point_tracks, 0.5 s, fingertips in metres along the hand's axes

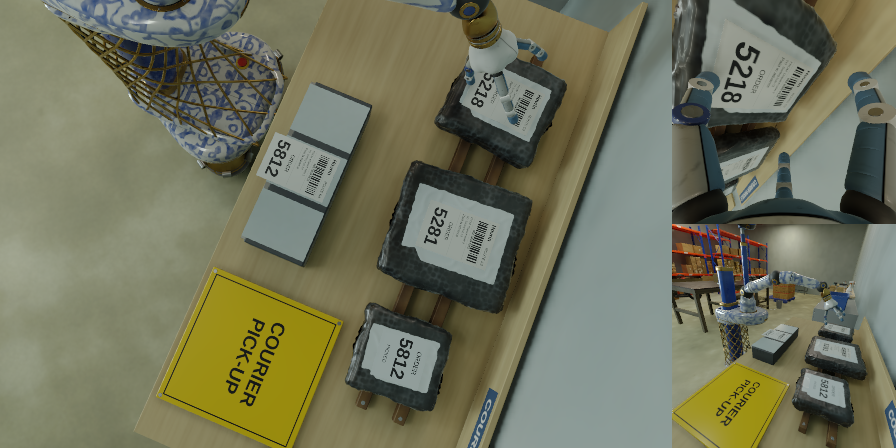R 345 -282 1015, 52 36 77, 73 28 -62, 142, tips 0 -83 146, 71 41 146, -71 41 146. Base. Camera 1962, 1 -12 -99
0: (489.5, 45.2, 0.922)
1: (470.4, 79.0, 1.065)
2: (546.5, 87.5, 0.964)
3 thumb: (0.000, -0.083, 0.146)
4 index: (0.071, 0.041, 0.146)
5 middle: (-0.071, 0.041, 0.146)
base: (0.000, 0.000, 0.000)

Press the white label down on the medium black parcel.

0: (485.8, 42.2, 0.919)
1: (467.1, 76.4, 1.063)
2: (543.1, 84.8, 0.962)
3 thumb: (0.000, -0.082, 0.146)
